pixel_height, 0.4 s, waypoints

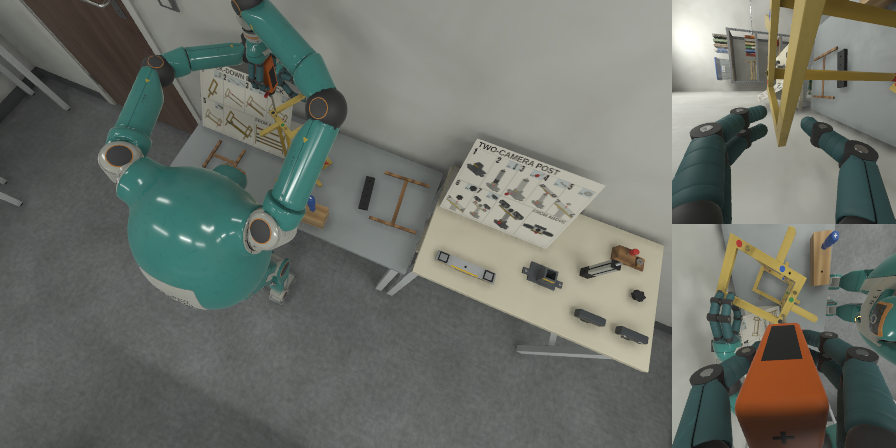R -191 772 714, 0 100 0, -41 0 -91, 35, tips 0 -26 145, 12 26 145, -12 26 146. L -106 952 816, 80 25 -54, -20 97 14, 37, tips 0 27 145, 12 -27 146, -12 -26 146. Base. Camera 1295, 1 94 33, 100 -1 0

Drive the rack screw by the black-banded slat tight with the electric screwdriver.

R267076533501499501485t500533485i500471488m500473490 L300092343500500500503t500502500i500498500m500498500 B500500500
